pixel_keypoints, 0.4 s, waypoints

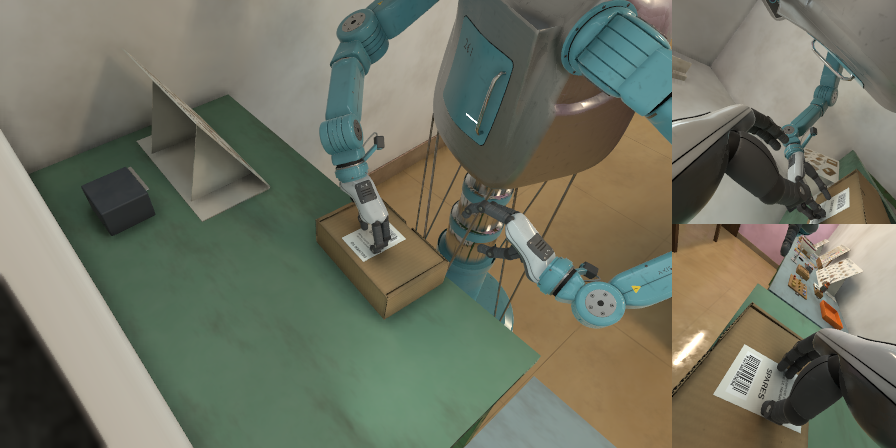R 74 23 1008, 3 66 75, 42 67 -61, 44, tips 15 17 124, 21 76 125, 4 75 124. L 255 11 862, -60 -8 80, 36 86 36, 62, tips 15 -8 124, 21 -85 126, 4 -85 125. Base. Camera 849, 2 -67 -74

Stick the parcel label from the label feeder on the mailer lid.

R528454482519498487534533483t500501500i500500500m500502501 L703519500646538501634477499t500500500i500500500m500500500
